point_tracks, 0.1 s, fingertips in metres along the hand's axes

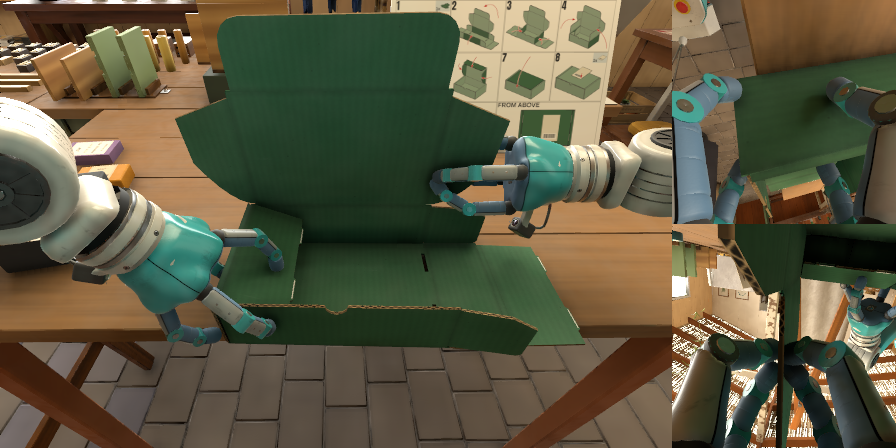R 118 -53 378, -97 -1 23, -23 5 -97, 5, tips 0 -11 120, 6 0 120, 0 7 117, -11 0 118. L -98 77 345, 43 51 74, -62 -43 65, 80, tips 0 47 123, 47 0 124, 0 -46 123, -47 0 123. Base. Head 0 42. Camera 335, 0 -74 -67
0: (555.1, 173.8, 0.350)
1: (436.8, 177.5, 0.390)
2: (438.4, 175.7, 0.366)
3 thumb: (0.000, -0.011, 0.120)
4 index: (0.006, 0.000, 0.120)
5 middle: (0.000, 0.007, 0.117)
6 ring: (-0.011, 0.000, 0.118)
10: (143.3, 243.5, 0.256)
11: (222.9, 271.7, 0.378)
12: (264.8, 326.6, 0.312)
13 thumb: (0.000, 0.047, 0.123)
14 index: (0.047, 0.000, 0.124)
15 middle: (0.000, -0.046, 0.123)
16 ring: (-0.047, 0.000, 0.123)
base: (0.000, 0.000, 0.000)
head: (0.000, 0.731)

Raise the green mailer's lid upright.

0: (555.2, 174.2, 0.350)
1: (436.8, 178.0, 0.392)
2: (438.5, 175.9, 0.364)
3 thumb: (0.000, -0.014, 0.120)
4 index: (0.008, 0.000, 0.120)
5 middle: (0.000, 0.010, 0.117)
6 ring: (-0.013, 0.000, 0.118)
10: (143.5, 244.7, 0.256)
11: (222.5, 273.0, 0.378)
12: (264.3, 328.0, 0.313)
15 middle: (0.000, -0.046, 0.124)
16 ring: (-0.042, 0.000, 0.123)
